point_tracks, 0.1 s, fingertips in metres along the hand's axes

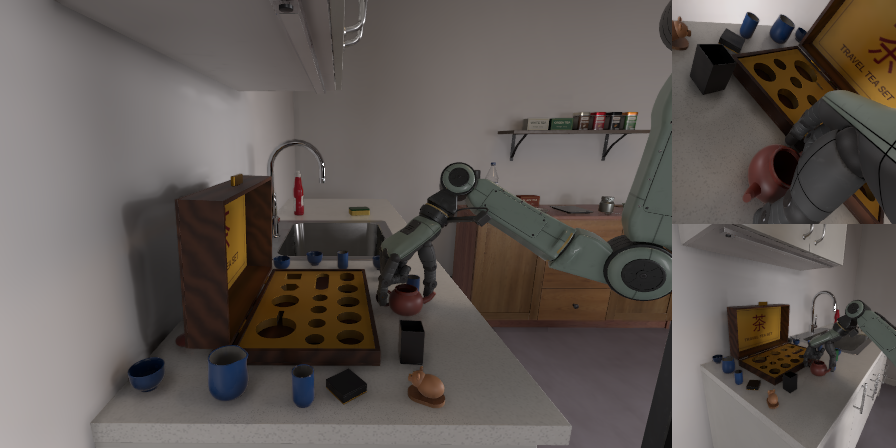R 147 149 733, 0 97 23, -95 8 -31, 59, tips 19 3 149, 19 110 150, 8 53 90, -14 48 80. Base. Camera 354, 0 -97 -23
0: (407.3, 238.8, 0.705)
1: (421.2, 290.9, 0.745)
2: (387.9, 296.2, 0.721)
3 thumb: (0.019, 0.003, 0.149)
4 index: (0.019, 0.110, 0.150)
5 middle: (0.008, 0.053, 0.090)
6 ring: (-0.014, 0.048, 0.080)
base: (0.000, 0.000, 0.000)

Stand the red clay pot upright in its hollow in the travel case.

0: (407.3, 239.0, 0.706)
1: (420.8, 291.2, 0.745)
2: (387.9, 296.3, 0.721)
3 thumb: (0.019, 0.004, 0.149)
4 index: (0.019, 0.108, 0.150)
